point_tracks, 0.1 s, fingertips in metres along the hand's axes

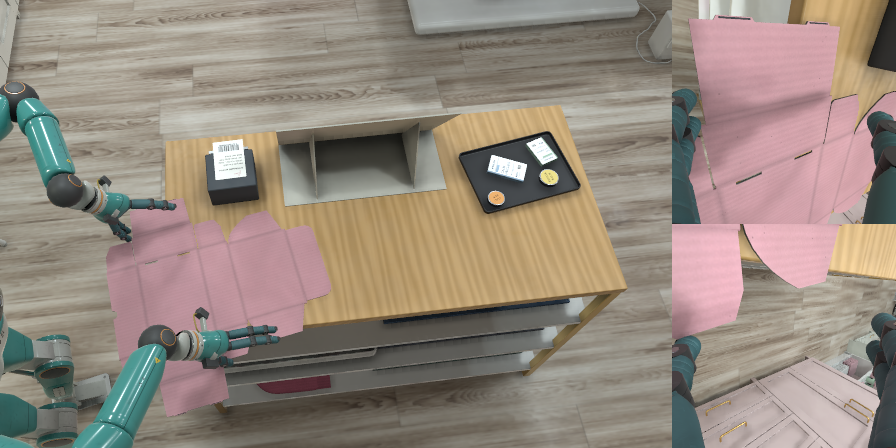R -188 271 1356, 64 19 75, 72 -51 -48, 126, tips 0 -75 145, 12 74 147, -12 74 147. L -458 -9 1515, 49 26 83, 82 -45 -34, 126, tips 0 75 146, 12 -74 147, -12 -74 147. Base. Camera 2203, 1 -47 -88
0: (204.6, 345.4, 1.266)
1: (227.0, 361.2, 1.391)
2: (270.8, 333.7, 1.321)
3 thumb: (0.000, -0.075, 0.145)
4 index: (0.012, 0.074, 0.147)
5 middle: (-0.012, 0.074, 0.147)
10: (107.1, 205.2, 1.415)
11: (168.4, 205.6, 1.490)
12: (125.1, 232.9, 1.540)
13 thumb: (0.000, 0.075, 0.146)
14 index: (0.012, -0.074, 0.147)
15 middle: (-0.012, -0.074, 0.147)
base: (0.000, 0.000, 0.000)

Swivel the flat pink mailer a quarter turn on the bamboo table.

0: (205.8, 345.0, 1.262)
1: (225.9, 359.5, 1.389)
2: (272.0, 335.4, 1.319)
3 thumb: (0.000, -0.072, 0.145)
4 index: (0.012, 0.072, 0.147)
5 middle: (-0.012, 0.072, 0.147)
10: (106.7, 204.0, 1.409)
11: (168.0, 204.0, 1.486)
12: (124.6, 233.3, 1.532)
13 thumb: (0.000, 0.073, 0.145)
14 index: (0.012, -0.072, 0.147)
15 middle: (-0.012, -0.072, 0.147)
